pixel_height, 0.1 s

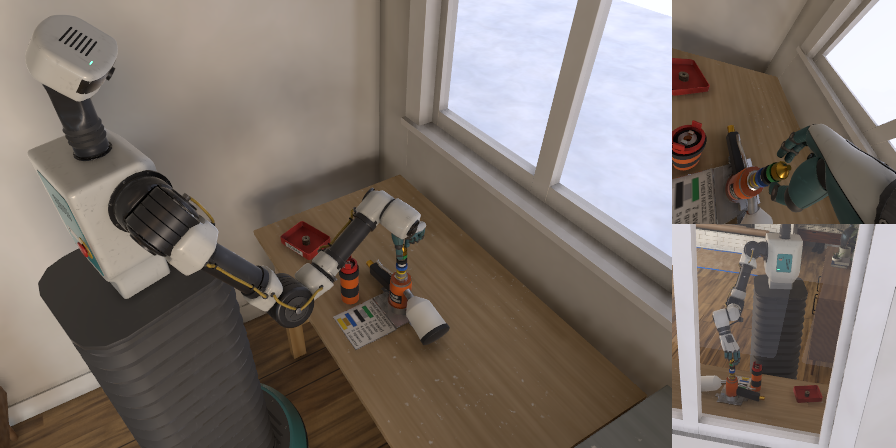R 126 974 987, 1 100 -1, 29 0 96, 36, tips 15 21 124, 23 72 126, 6 73 125, -10 40 66, -21 39 59. Base. Camera 1213, -3 66 75, 100 5 0

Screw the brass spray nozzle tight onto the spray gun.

R401248240500441501500t500499500i500500500m500501500r500500500l500500500 B500500500
